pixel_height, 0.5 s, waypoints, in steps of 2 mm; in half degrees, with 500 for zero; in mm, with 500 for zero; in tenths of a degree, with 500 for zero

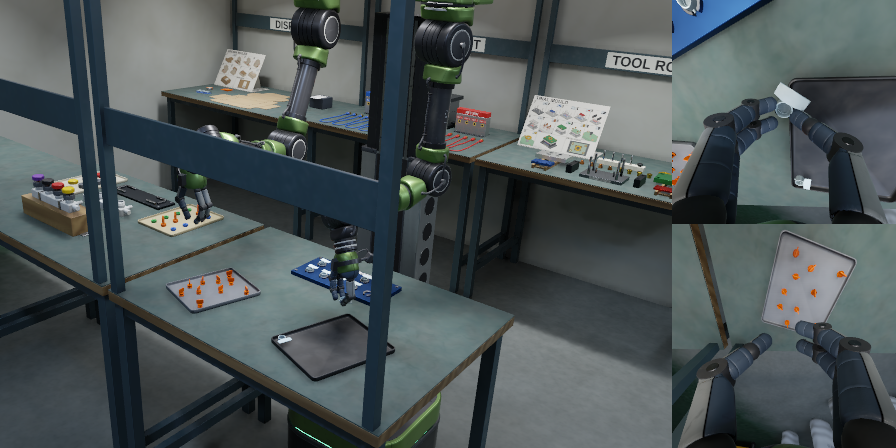R -375 678 1718, 0 100 0, 85 0 -52, 26, tips 0 -22 145, 12 21 147, -12 21 147. L 50 837 1561, -6 98 17, 43 18 -88, 12, tips 0 15 145, 12 -16 147, -12 -13 145. Base. Camera 1727, 2 37 93, 100 -4 0

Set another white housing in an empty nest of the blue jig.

R192215524499500501500t500500500i500500500m500500500 L367283436512416504488t500497499i500504498m500499501 B500500500
